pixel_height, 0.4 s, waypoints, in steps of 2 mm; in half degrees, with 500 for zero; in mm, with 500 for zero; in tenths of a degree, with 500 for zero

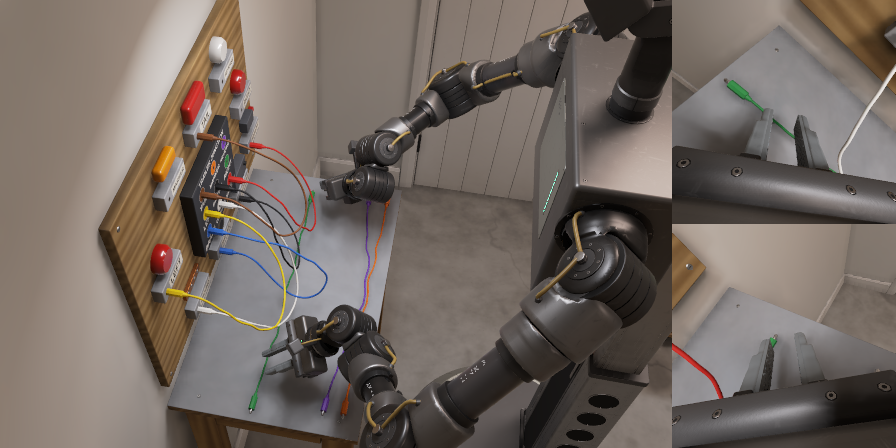R 1 1273 1160, -44 65 62, 86 11 50, 26. L -117 1280 679, -76 65 0, -21 -24 95, 26. Base. Camera 2198, 1 78 63, 100 -1 0

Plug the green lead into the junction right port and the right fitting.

R322191452505519492500 L261371454485455494500 B500500500
